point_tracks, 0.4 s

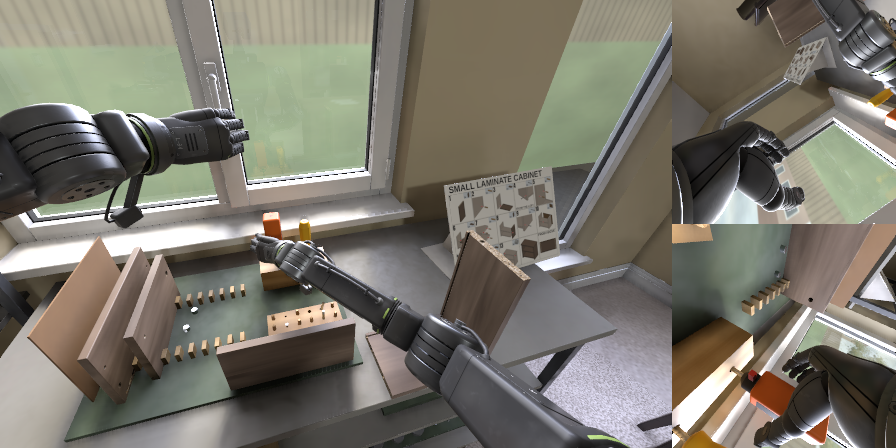R -155 58 745, 4 -23 97, -100 7 6, 72, tips 13 -3 104, 18 82 105, 4 81 105, -10 82 102, -24 82 89. L -183 -126 437, -21 -37 91, -98 12 -17, 40, tips 12 -13 104, 17 -66 106, 3 -66 105, -11 -66 102, -23 -68 92. Base. Head -16 34. Camera 1369, 0 -83 -56
0: (262.6, 261.5, 0.628)
1: (293.1, 244.0, 0.742)
2: (258.4, 246.3, 0.747)
3: (0.013, -0.003, 0.104)
4: (0.018, 0.082, 0.105)
5: (0.004, 0.081, 0.105)
6: (-0.010, 0.082, 0.102)
7: (-0.024, 0.082, 0.089)
10: (197.7, 152.2, 0.328)
11: (195.1, 142.4, 0.432)
12: (236.0, 139.7, 0.442)
13: (0.012, -0.013, 0.104)
14: (0.017, -0.066, 0.106)
15: (0.003, -0.066, 0.105)
16: (-0.011, -0.066, 0.102)
17: (-0.023, -0.068, 0.092)
base: (0.000, 0.000, 0.000)
head: (-0.274, 0.592)

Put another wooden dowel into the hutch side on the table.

0: (263.1, 268.5, 0.610)
1: (294.4, 249.4, 0.724)
2: (258.8, 251.7, 0.729)
6: (-0.010, 0.081, 0.102)
10: (197.3, 152.3, 0.329)
11: (194.6, 142.6, 0.432)
12: (235.6, 139.9, 0.443)
14: (0.017, -0.066, 0.105)
15: (0.004, -0.066, 0.105)
